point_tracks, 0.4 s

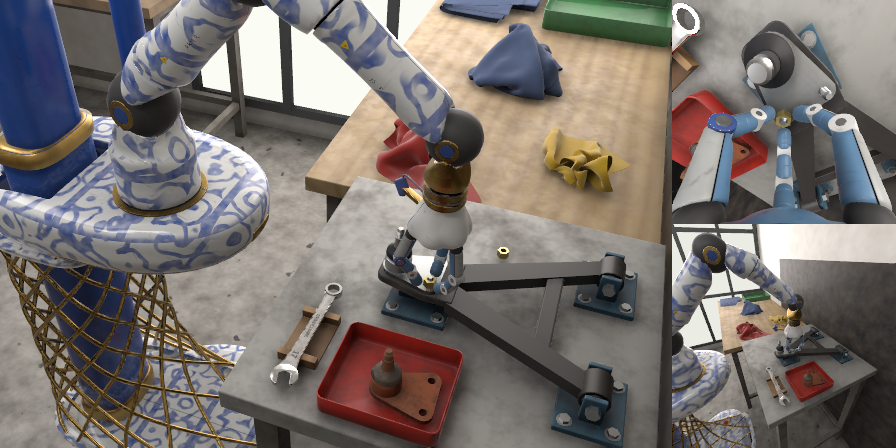R 143 80 1064, -3 76 65, 100 -2 7, 24, tips 0 -20 146, 17 10 146, -17 10 146. Base. Camera 801, 0 -78 -62
0: (440.3, 215.3, 0.986)
1: (415.6, 276.7, 1.063)
2: (444.7, 276.1, 1.066)
3: (0.000, -0.020, 0.146)
4: (0.017, 0.010, 0.146)
5: (-0.017, 0.010, 0.146)
base: (0.000, 0.000, 0.000)

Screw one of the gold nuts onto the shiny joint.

0: (440.3, 215.8, 0.986)
1: (422.8, 284.8, 1.051)
2: (437.3, 268.2, 1.079)
5: (-0.017, 0.010, 0.147)
